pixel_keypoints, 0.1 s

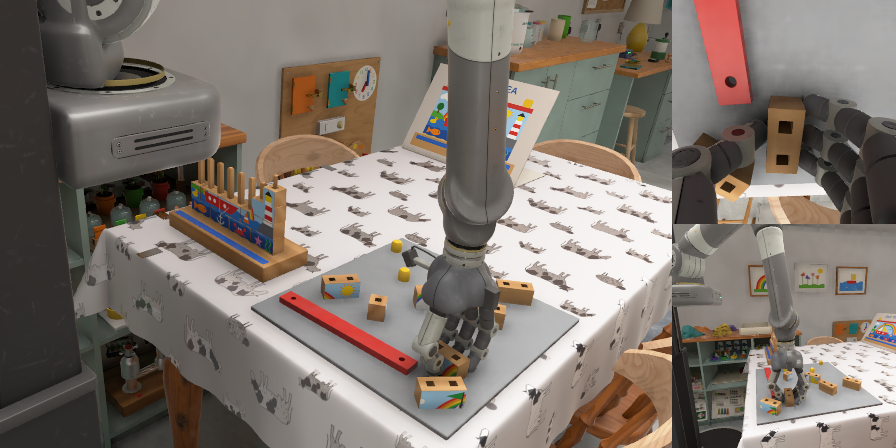R 172 206 949, -6 89 44, 74 -26 62, 29, tips 0 -27 176, 30 26 178, 0 25 178, -30 24 178. Base. Camera 612, 8 -90 -43

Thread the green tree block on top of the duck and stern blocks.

R620598500601702503616686497t500509497i500496498m500496499r500495498 B500500500
